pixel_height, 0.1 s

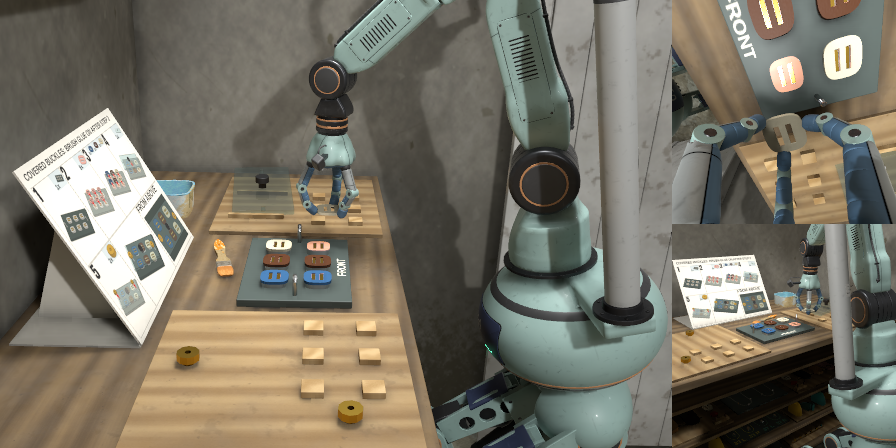R 0 451 1276, 0 100 1, -71 -1 70, 47, tips 0 -32 146, 27 16 146, -27 16 146. Base. Camera 539, 1 36 93, 100 -3 0

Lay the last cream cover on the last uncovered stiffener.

R321217081499499500485t500510497i489493496m510494497
